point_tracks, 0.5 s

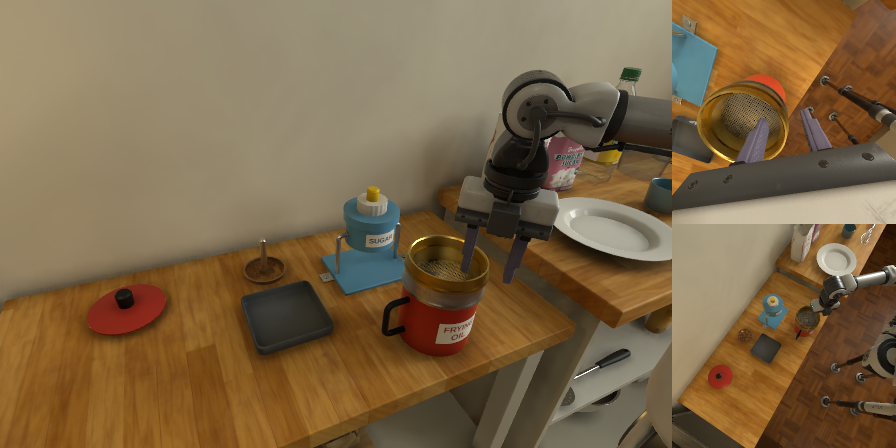R 211 61 543, -3 85 52, 92 23 -32, 45. Camera 474, 3 -85 -52
0: (508.9, 189.0, 0.481)
1: (462.2, 260.4, 0.554)
2: (511.2, 272.7, 0.533)

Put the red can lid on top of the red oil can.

0: (510.7, 177.3, 0.473)
1: (459.7, 250.4, 0.547)
2: (516.2, 264.3, 0.523)
